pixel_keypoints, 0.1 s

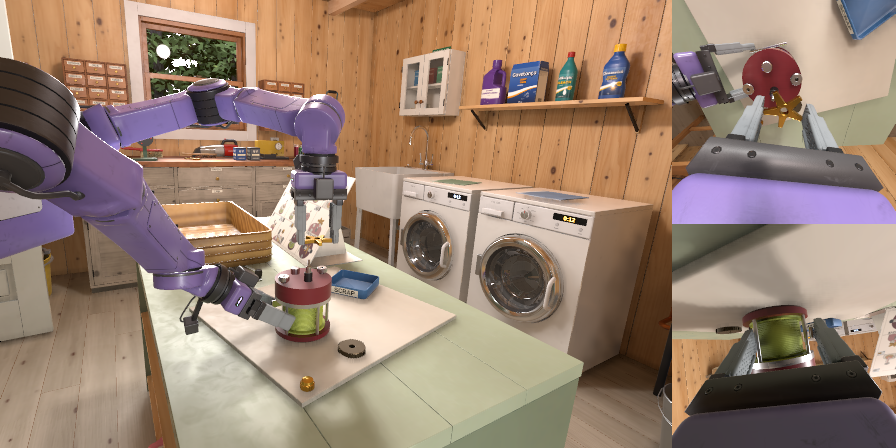R -115 171 741, 68 47 56, -53 -22 82, 80. L -35 23 717, -3 97 24, 96 -3 28, 54. Base. Camera 394, 4 -97 -23

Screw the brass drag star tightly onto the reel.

R389594500450643506432615495 L474434492486526506458534477 B500500500
